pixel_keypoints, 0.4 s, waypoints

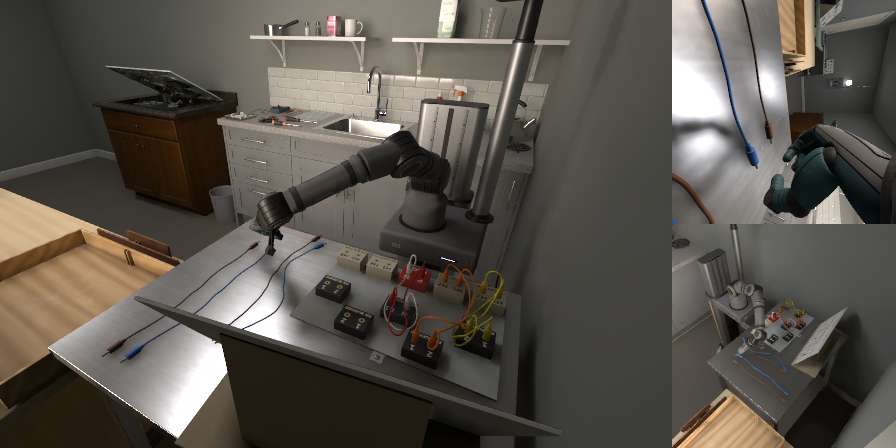R -176 33 913, 28 41 87, -89 -24 40, 11, tips 14 23 90, 14 56 91, 5 36 62. Base. Camera 621, 1 -87 -49

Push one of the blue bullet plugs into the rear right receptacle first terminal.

R415507512440534514428529514t500500500i499500500m500500500 B500500500
